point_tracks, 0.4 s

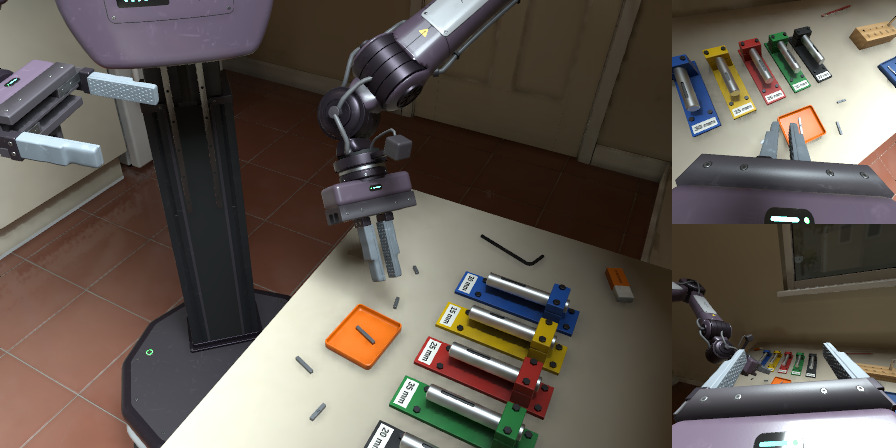R -213 -100 583, 98 18 -11, -20 63 -75, 110. L 64 60 773, 23 97 -1, -89 20 -42, 14. Camera 606, 0 -78 -62
0: (5.9, 101.3, 0.596)
1: (147.0, 90.4, 0.632)
2: (83.7, 156.7, 0.534)
10: (363.6, 179.6, 0.775)
11: (373.3, 272.2, 0.766)
12: (395.2, 266.2, 0.780)

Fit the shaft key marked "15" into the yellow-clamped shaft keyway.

0: (6.5, 100.9, 0.596)
1: (147.5, 90.0, 0.632)
2: (84.3, 156.1, 0.534)
10: (391.2, 153.7, 0.817)
11: (394.3, 241.7, 0.813)
12: (416.1, 237.6, 0.824)
